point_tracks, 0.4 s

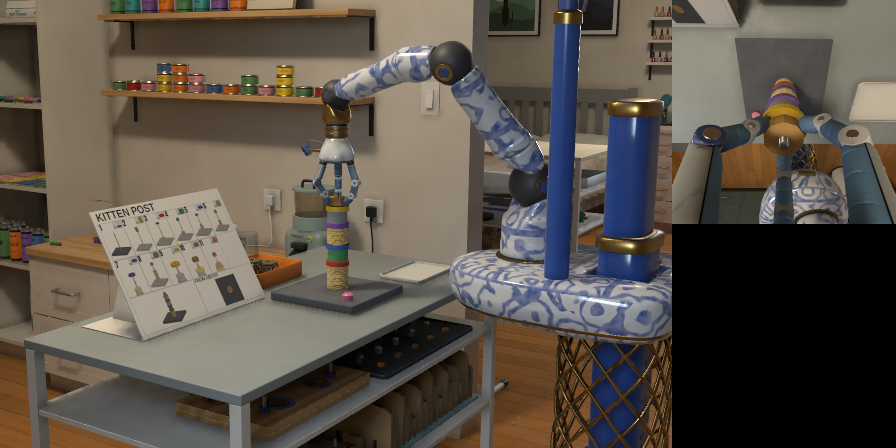R 4 -63 2290, 1 98 18, 89 -9 44, 38, tips 0 -27 146, 24 13 146, -23 13 146. Base. Camera 620, 0 -98 -19
0: (336.0, 148.3, 2.268)
1: (326.1, 198.2, 2.278)
2: (347.1, 196.2, 2.303)
3: (0.000, -0.027, 0.146)
4: (0.024, 0.013, 0.146)
5: (-0.023, 0.013, 0.146)
base: (0.000, 0.000, 0.000)

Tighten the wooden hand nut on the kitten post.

0: (336.4, 148.9, 2.269)
1: (329.3, 197.3, 2.301)
2: (344.9, 198.3, 2.281)
3: (0.000, -0.016, 0.142)
4: (0.010, 0.005, 0.140)
5: (-0.013, 0.006, 0.141)
